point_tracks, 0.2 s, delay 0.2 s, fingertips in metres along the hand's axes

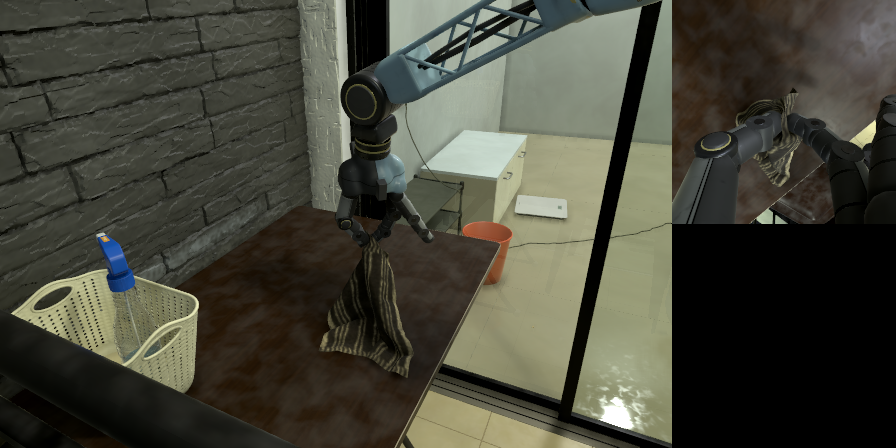R 62 20 911, 1 80 60, 97 -14 18, 0, tips 0 -12 177, 30 107 171, 0 11 179, -30 107 171. Camera 1299, -5 -90 -43
0: (370.2, 179.4, 0.839)
1: (362.8, 234.5, 0.910)
2: (373.0, 232.9, 0.913)
3 thumb: (0.000, -0.012, 0.177)
4 index: (0.030, 0.107, 0.171)
5 middle: (0.000, 0.011, 0.179)
6 ring: (-0.030, 0.107, 0.171)

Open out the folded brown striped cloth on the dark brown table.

0: (370.1, 179.3, 0.839)
1: (362.7, 234.5, 0.910)
2: (372.9, 232.9, 0.913)
3 thumb: (0.000, 0.003, 0.170)
4 index: (0.030, 0.108, 0.171)
5 middle: (0.000, -0.011, 0.169)
6 ring: (-0.030, 0.108, 0.171)
